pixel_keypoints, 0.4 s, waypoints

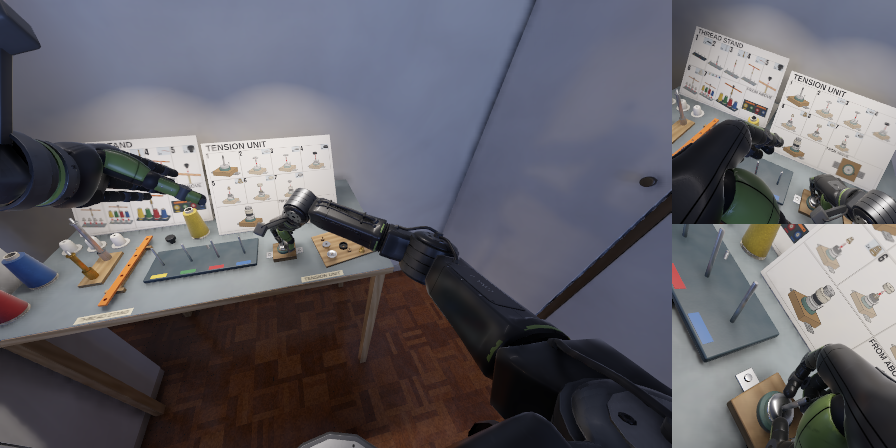R -161 68 695, 1 78 63, -68 -46 57, 12, tips 17 27 107, 18 63 108, 6 45 65, -10 42 57, -22 41 52. L -236 -58 341, 52 17 84, 74 39 -54, 96, tips 15 12 123, 21 -106 124, 4 -106 125, -13 -107 122, -28 -104 102. Camera 521, 0 -77 -63

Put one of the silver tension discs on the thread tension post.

R441485501451537497444526504t500495500i500504500m500500500r500499501l501499501 L225389503362460503334426502
